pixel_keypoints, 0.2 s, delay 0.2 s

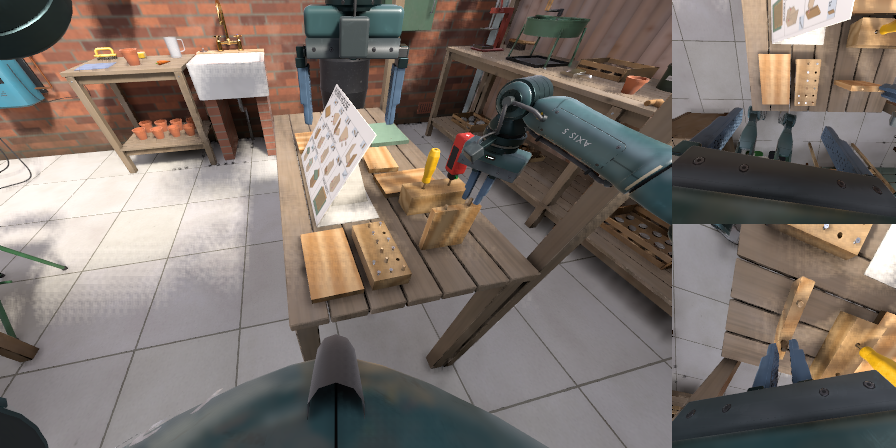R 314 -64 555, -1 71 70, -70 -51 50, 16. L 20 -164 361, 0 72 69, 100 0 0, 110. Base. Head 0 44. Camera 501, 0 -72 -70

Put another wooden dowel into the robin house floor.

R662379489644458490628448490 L516175500 B500500500
